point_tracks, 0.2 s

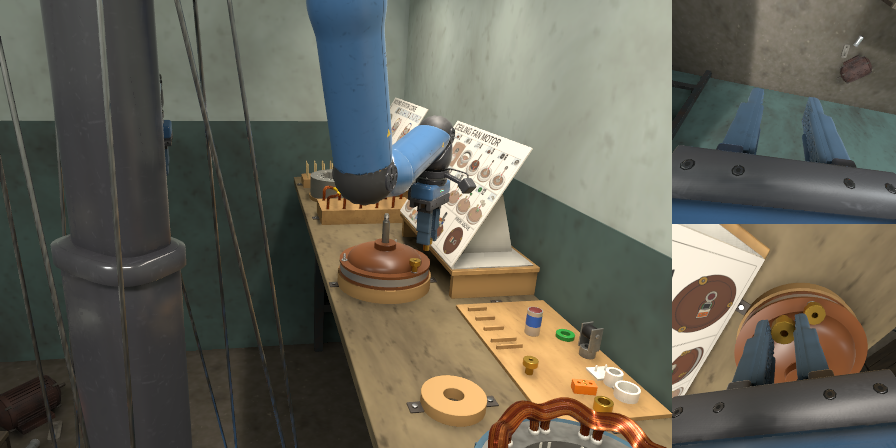R 199 28 1150, -2 95 31, -58 24 -78, 23. L -450 -136 1312, -8 84 55, -98 4 -19, 40. Base. Camera 515, 2 -95 -32
0: (430.4, 182.1, 1.113)
1: (430.3, 233.1, 1.167)
2: (421.6, 238.3, 1.133)
10: (148.7, 123.1, 1.247)
11: (141.7, 168.5, 1.307)
12: (166.9, 168.2, 1.318)
base: (0.000, 0.000, 0.000)

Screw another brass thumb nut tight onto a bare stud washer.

0: (420.0, 176.9, 1.143)
1: (416.8, 226.8, 1.197)
2: (415.3, 231.7, 1.164)
10: (148.7, 123.1, 1.247)
11: (141.7, 168.6, 1.307)
12: (166.9, 168.2, 1.318)
